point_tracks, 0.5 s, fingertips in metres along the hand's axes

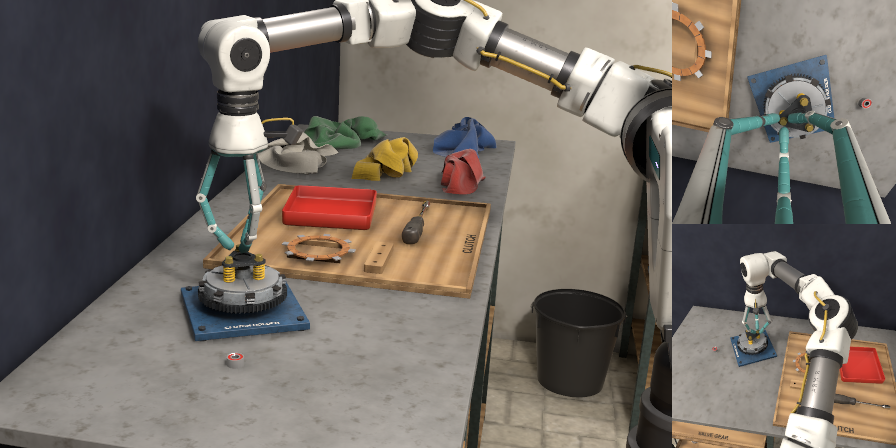R -147 28 1404, -3 94 34, -48 29 -83, 15, tips 0 -14 200, 12 7 200, -12 7 200. Base. Camera 609, 2 -94 -34
0: (237.5, 165.3, 1.363)
1: (244.8, 237.6, 1.419)
2: (231.7, 244.6, 1.389)
3 thumb: (0.000, -0.014, 0.200)
4 index: (0.012, 0.007, 0.200)
5 middle: (-0.012, 0.007, 0.200)
base: (0.000, 0.000, 0.000)

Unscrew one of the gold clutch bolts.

0: (237.4, 167.0, 1.365)
1: (240.0, 240.5, 1.414)
2: (236.4, 245.0, 1.396)
3 thumb: (0.000, -0.007, 0.198)
4 index: (0.003, 0.002, 0.198)
5 middle: (-0.003, 0.002, 0.198)
